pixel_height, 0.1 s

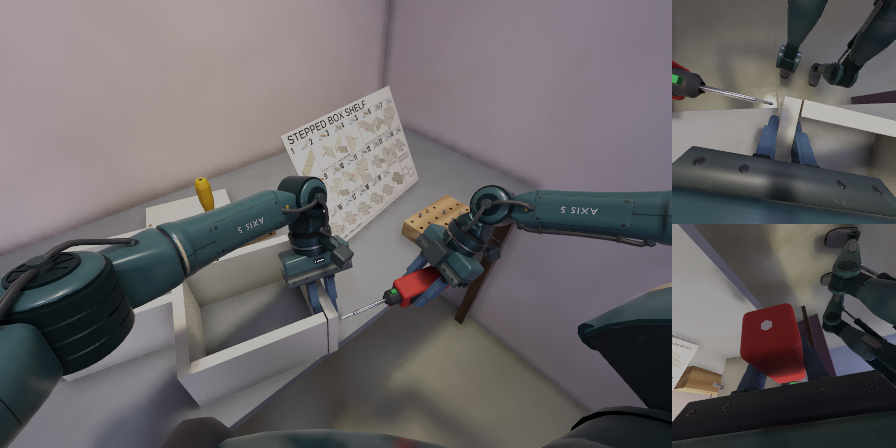R 147 490 357, -51 84 -16, 40 7 -91, 42. L -19 483 313, 16 93 -35, -91 0 -41, 18. Base. Head -22 42. Camera 578, 0 67 74, 100 0 0

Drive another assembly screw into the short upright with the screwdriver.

R414288089500500500490 L324308095500500499482 B500500500
